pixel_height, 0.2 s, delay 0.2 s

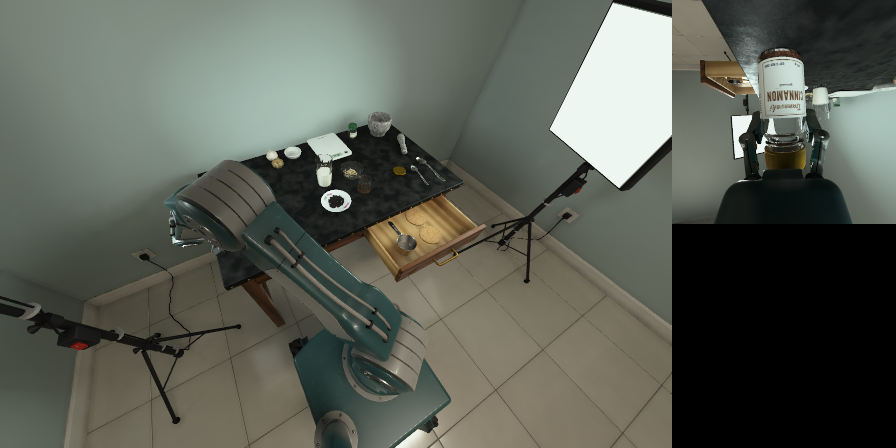R -250 593 425, 62 62 48, -61 0 79, 41. Base. Camera 836, 0 80 60, 100 0 0

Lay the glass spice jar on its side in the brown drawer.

R261228243499504503489 B500500500
